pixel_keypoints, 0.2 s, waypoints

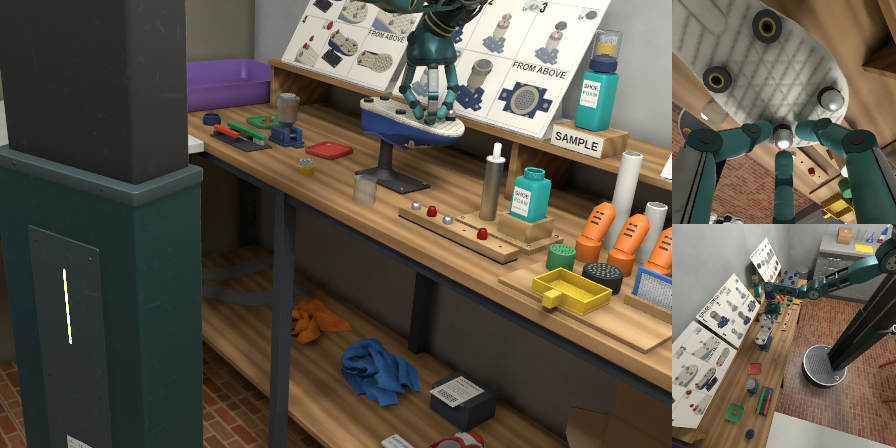R 180 -211 1401, 3 94 33, 84 16 -51, 27, tips 0 -22 152, 19 11 152, -19 11 152. Base. Camera 504, 6 -92 -38

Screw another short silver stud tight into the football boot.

R592238497579333494607332506t500500500i500500500m500500500 B500500500
